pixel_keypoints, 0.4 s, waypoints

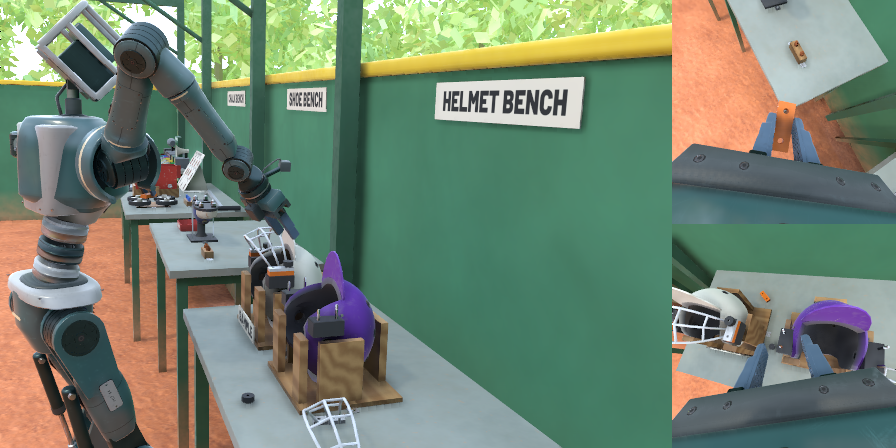R -116 16 1531, 45 70 56, 67 16 -73, 47. L -652 -112 2307, 15 71 69, 95 9 -30, 23. Base. Camera 640, 3 -98 -18

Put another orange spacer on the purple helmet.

R423453500440505500458513500 L301411500317451501309450499 B520479596
